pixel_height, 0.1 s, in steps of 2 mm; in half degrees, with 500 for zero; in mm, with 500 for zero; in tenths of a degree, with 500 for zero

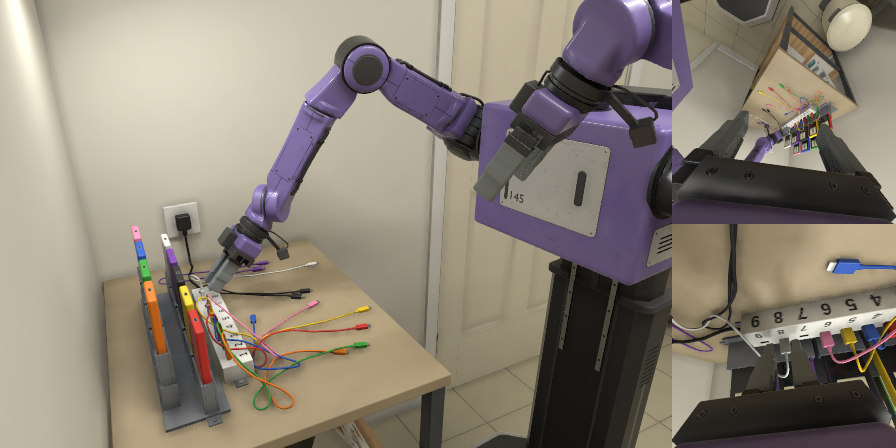R -273 495 920, -61 74 -29, 43 0 -90, 23. L 213 185 607, -38 86 33, -65 0 -76, 94. Base. Camera 1343, -1 37 93, 100 3 0

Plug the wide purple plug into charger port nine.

R228265443503500493500 L505176579500500500500 B500500500
